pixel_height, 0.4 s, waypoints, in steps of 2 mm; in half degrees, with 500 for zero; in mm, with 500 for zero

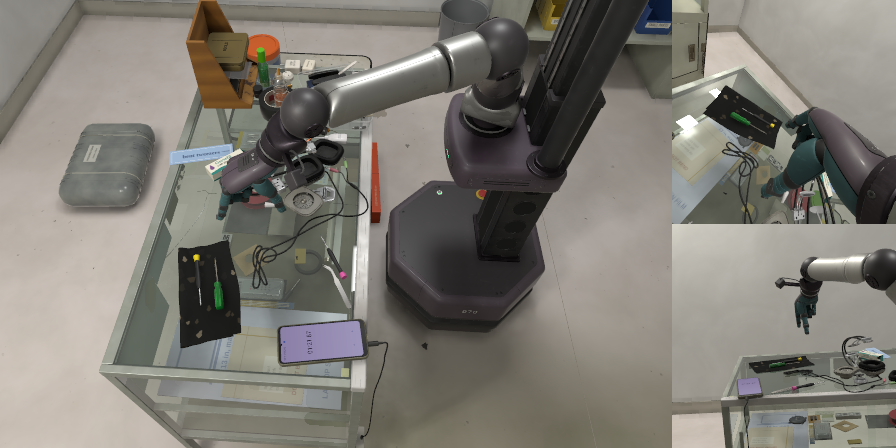R -159 720 548, -1 100 0, -99 -1 -16, 69, tips 15 -12 123, 16 101 125, 7 43 74, -10 40 66, -21 39 60. Camera 1631, 0 81 58, 100 0 0

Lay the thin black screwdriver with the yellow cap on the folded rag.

R258203462501501499499t500500500i500504498m500500500r500500499l500500500
